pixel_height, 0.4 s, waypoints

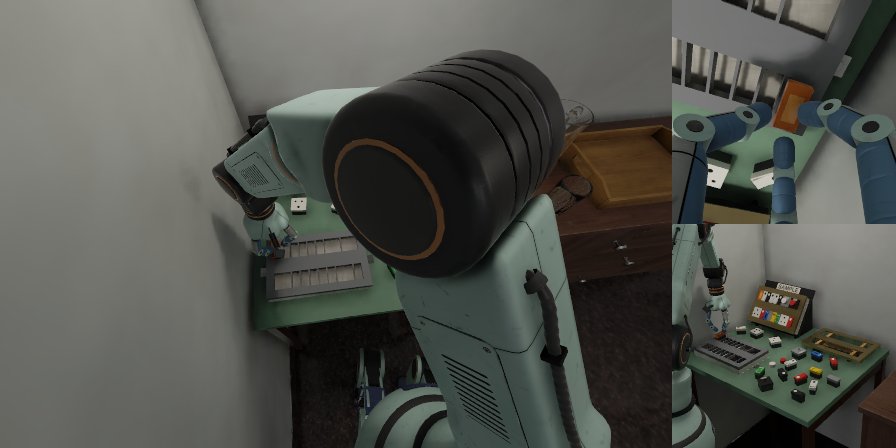R -149 583 284, 0 100 0, -100 0 6, 24, tips 0 -19 147, 17 10 147, -18 10 146. Base. Camera 666, 0 87 50, 100 0 0

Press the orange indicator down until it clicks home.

R277245069500478500488t500506498i492495496m507496497 B500500500
